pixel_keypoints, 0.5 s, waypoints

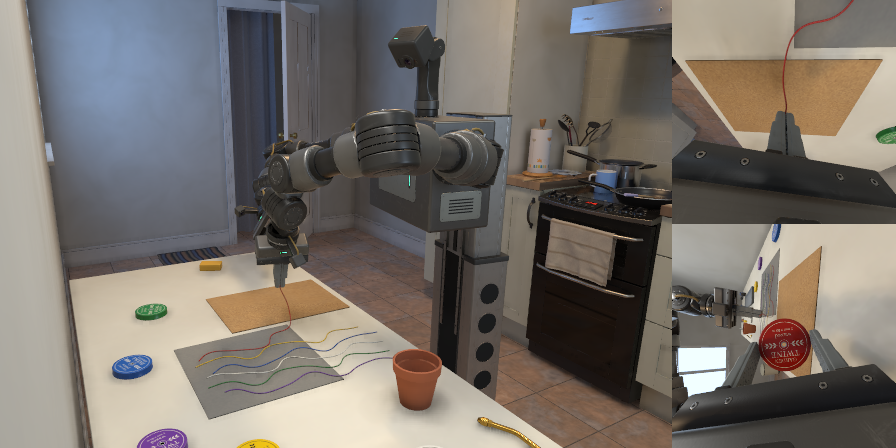R -183 57 1395, 9 60 -79, -48 72 50, 69. L -128 129 1180, -11 79 61, -97 5 -24, 0. Base. Camera 503, 0 -97 -25

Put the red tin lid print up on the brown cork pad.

R441501477436516470433555469 L446524516437583515448581517 B500500500
